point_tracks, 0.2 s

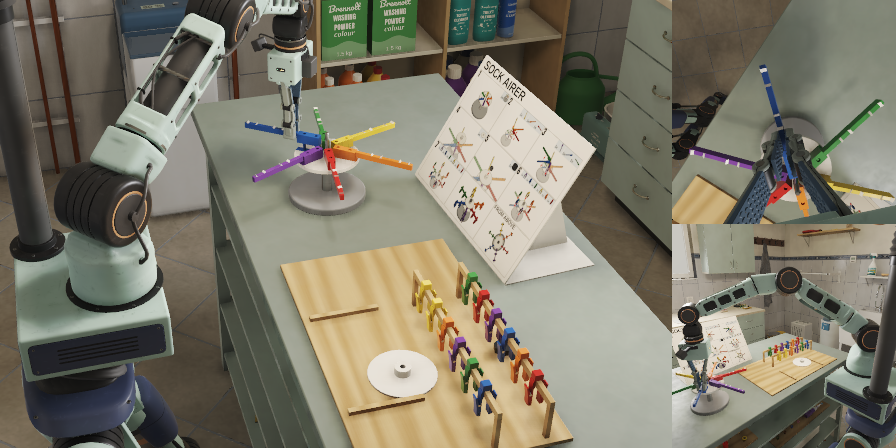R -92 -198 2072, -1 83 55, 36 -51 78, 7. Base. Camera 1980, 0 -83 -55
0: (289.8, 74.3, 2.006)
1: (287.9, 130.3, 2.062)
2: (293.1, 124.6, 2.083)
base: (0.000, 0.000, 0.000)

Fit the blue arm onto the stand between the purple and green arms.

0: (289.8, 77.1, 2.009)
1: (288.6, 132.2, 2.068)
2: (292.5, 127.9, 2.083)
